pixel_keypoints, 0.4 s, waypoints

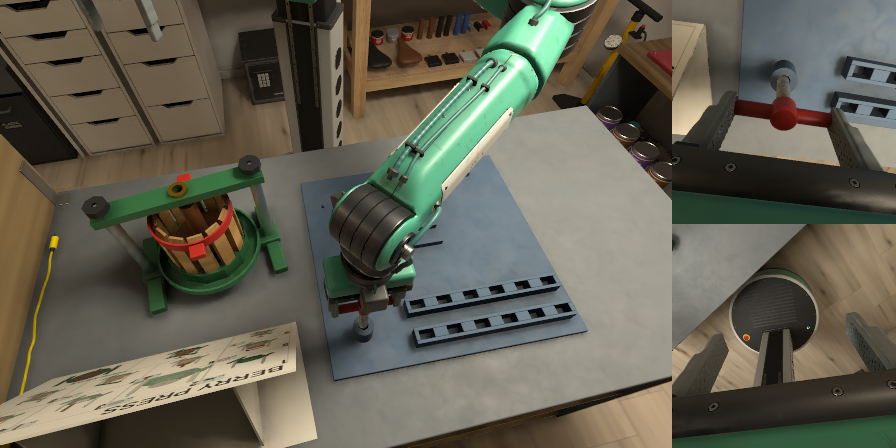R -371 -346 673, 2 56 83, -95 -24 18, 110. L 44 119 577, 3 56 83, 98 -16 8, 84. Base. Camera 684, -2 -56 -83

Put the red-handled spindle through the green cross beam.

R252113501322214500259197500 L480474401518541419452559418 B500500500
